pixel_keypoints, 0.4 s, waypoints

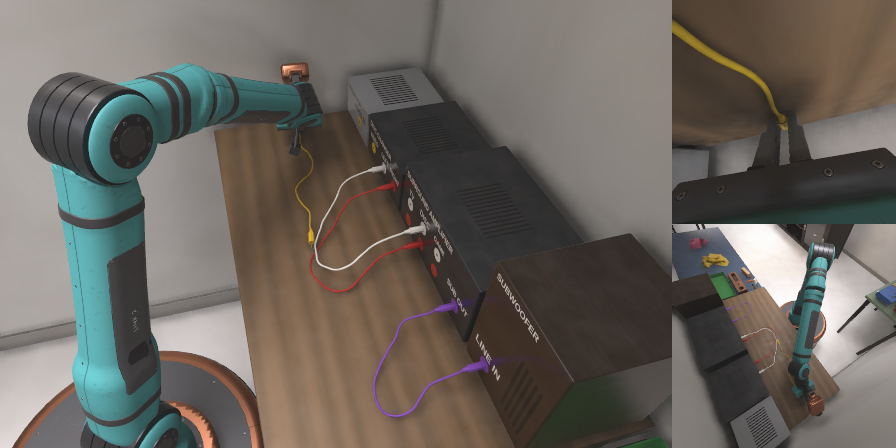R -101 -261 1333, -10 1 100, -99 10 -10, 11. Camera 1580, 0 -69 -72

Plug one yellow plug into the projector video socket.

R461325486464341487457341487
